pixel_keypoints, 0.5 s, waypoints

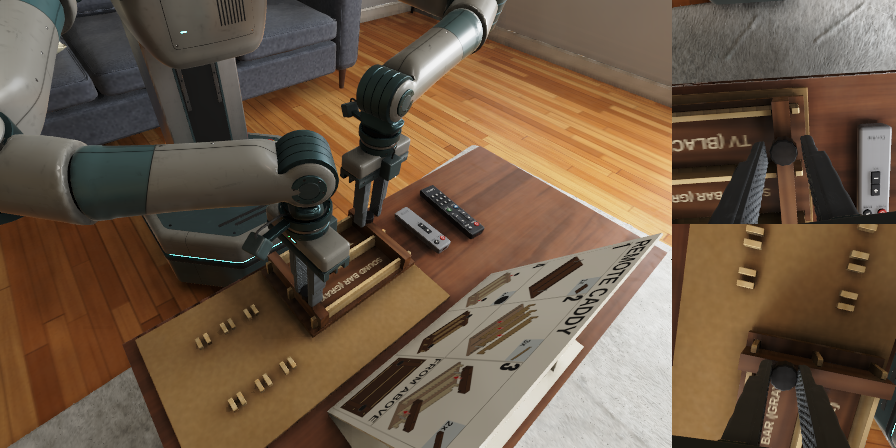R -47 113 603, -4 68 73, -67 -56 49, 26. L 65 -20 729, -4 68 73, 73 -48 49, 35. Camera 1014, 3 -68 -73

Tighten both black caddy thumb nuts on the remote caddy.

R470530499484614496459583503 L537414499539474501522494498
